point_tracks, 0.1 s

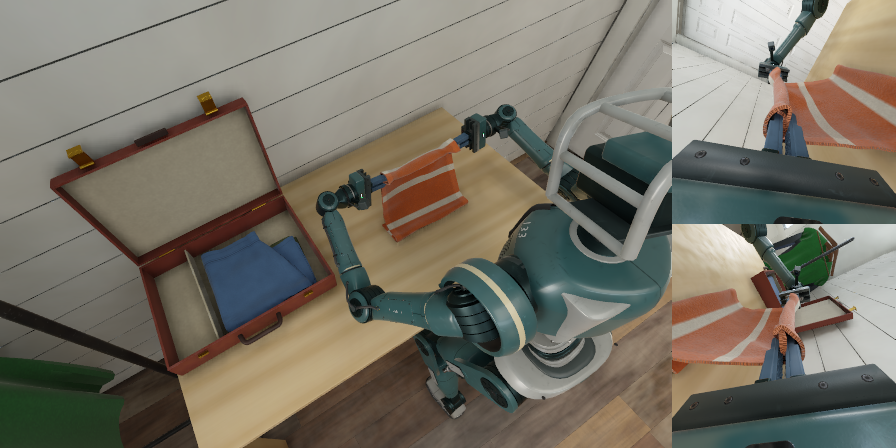R 363 -242 1103, -86 50 -10, -28 -63 -72, 6. L 157 -138 1058, 87 -39 29, 10 72 68, 6. Base. Camera 1006, -9 -54 -84
0: (480.3, 128.8, 1.115)
1: (449.4, 149.9, 1.113)
2: (449.1, 143.4, 1.094)
10: (352.5, 192.2, 1.024)
11: (386.4, 181.1, 1.067)
12: (386.4, 174.3, 1.049)
base: (0.000, 0.000, 0.000)

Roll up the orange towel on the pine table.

0: (482.0, 125.1, 1.102)
1: (450.7, 146.2, 1.099)
2: (450.4, 140.1, 1.082)
10: (352.3, 189.0, 1.011)
11: (386.6, 177.8, 1.054)
12: (386.6, 171.1, 1.037)
